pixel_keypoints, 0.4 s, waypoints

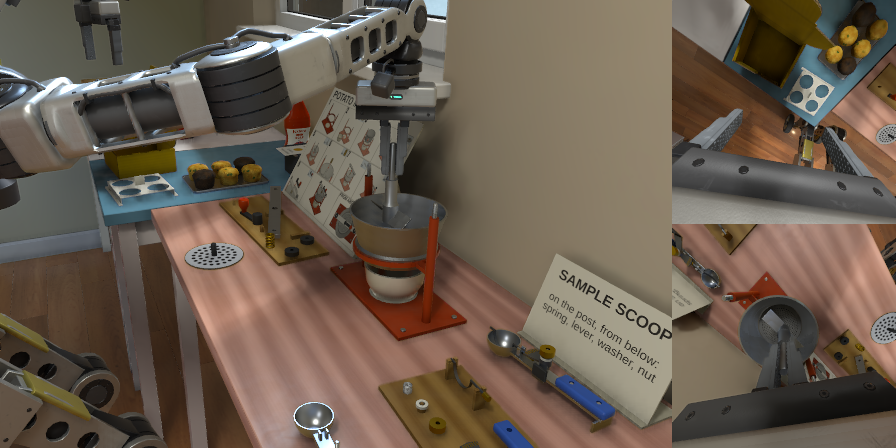R 84 -87 893, -1 92 39, -100 -4 7, 10. L -527 -379 1365, -1 92 39, 74 27 -61, 110. Base. Camera 494, 1 -92 -39

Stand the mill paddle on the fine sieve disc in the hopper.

R564292505566413505553413505 L261166500 B500500500
